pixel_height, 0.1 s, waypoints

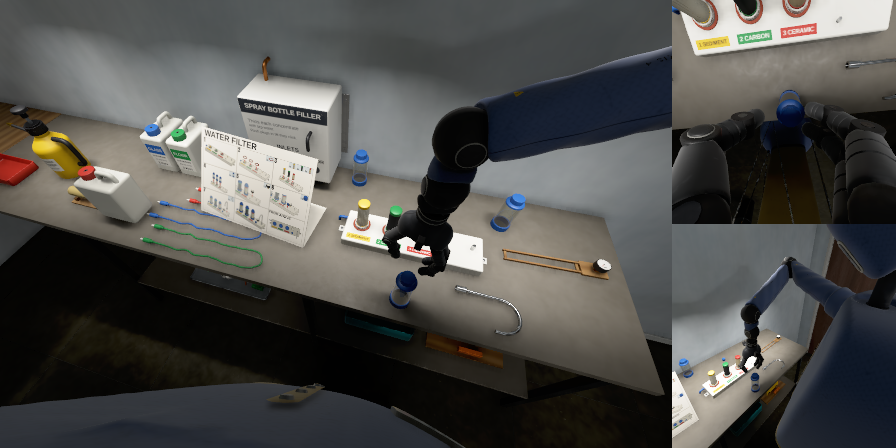R 182 622 366, -1 100 5, 90 4 -44, 51, tips 0 -38 177, 15 37 178, -15 36 179. Base. Camera 824, 0 80 61, 100 0 0

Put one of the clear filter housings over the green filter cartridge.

R410267190495473498501t500500500i500500500m500500500 B500500500
